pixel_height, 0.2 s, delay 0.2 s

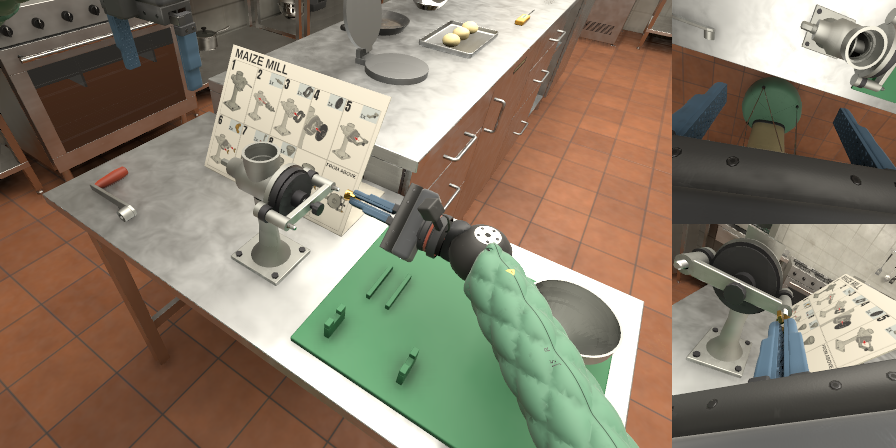R 57 431 517, -83 1 56, 43 -64 63, 3. L -234 243 562, 0 100 0, 87 0 -49, 110. Base. Camera 620, 3 69 73, 100 -4 0

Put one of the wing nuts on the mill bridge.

R354196191500500500497 L160068378 B500500500
